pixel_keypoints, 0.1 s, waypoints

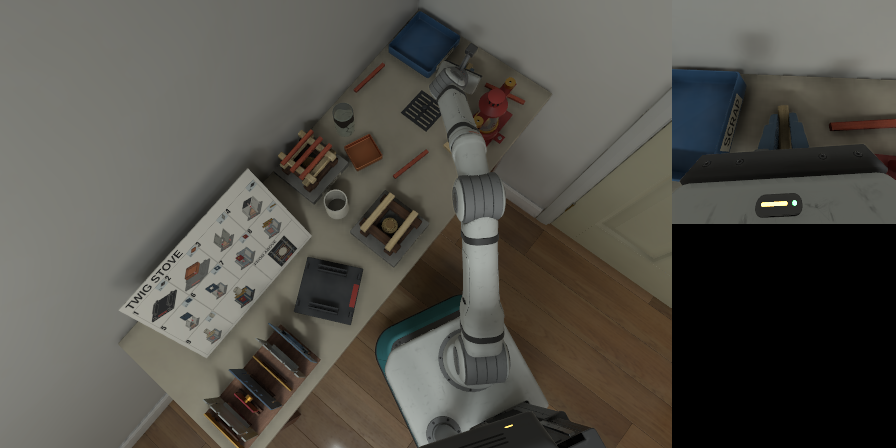R 375 -440 1464, 43 -42 80, 86 47 -21, 15. Camera 1340, -9 -27 -96

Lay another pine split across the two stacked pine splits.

R618270459624256461632262462
